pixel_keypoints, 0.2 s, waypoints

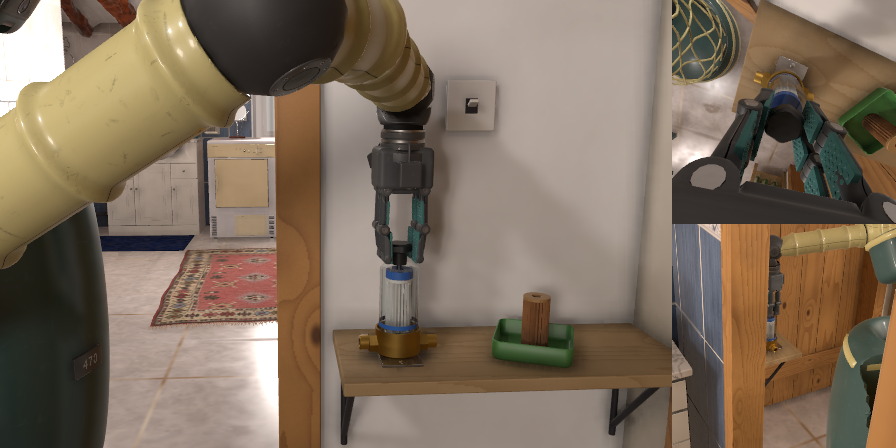R 94 35 965, -1 98 18, 99 -2 15, 33. Camera 1194, 0 -98 -18

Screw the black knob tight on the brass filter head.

R564412503547533513576535491
